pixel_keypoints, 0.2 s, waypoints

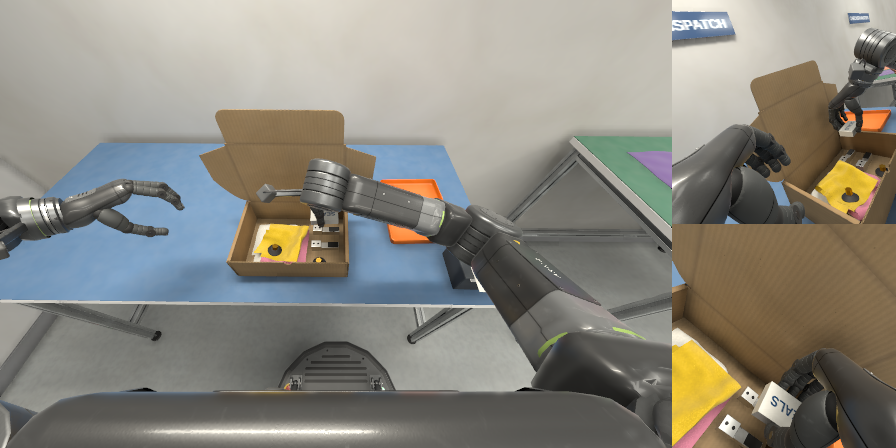R -39 -24 573, 1 60 80, -8 -80 60, 35, tips 15 20 124, 21 71 125, 4 71 125, -13 70 122, -28 67 110. L -340 -13 455, 56 35 75, -47 88 -5, 44, tips 15 -17 124, 21 -76 125, 4 -76 125, -13 -76 122, -28 -78 110. Base. Head 0 52. Camera 1381, 0 -59 -81

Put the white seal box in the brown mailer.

R462434510467495518468477502t500513498i499494499m500497499r499499500l500500500 L251448500326507501340470500t500500500r501499499l500500500 B500500500
